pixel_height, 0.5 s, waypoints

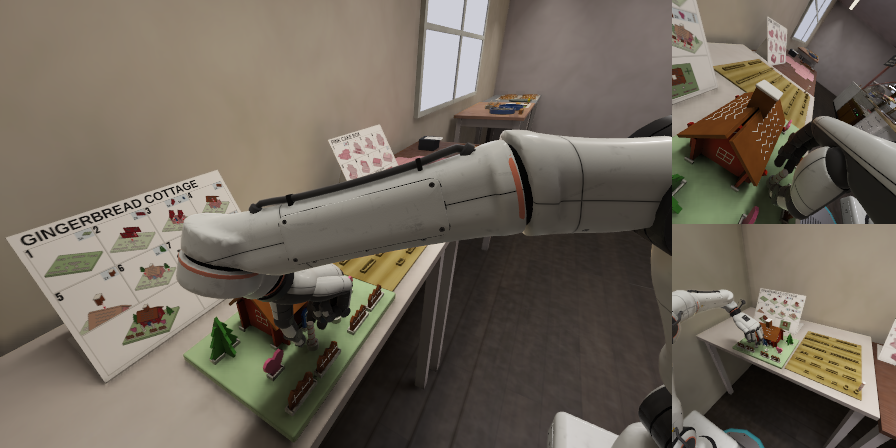R -71 418 408, -1 100 5, 55 -4 83, 29, tips 21 42 176, 34 92 178, 9 92 177, -14 58 89, -31 57 81. Base. Camera 482, -2 46 89, 100 5 0

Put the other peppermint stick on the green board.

R317294112500500500501t500500500m500500500r500500504l501499504 B500500500
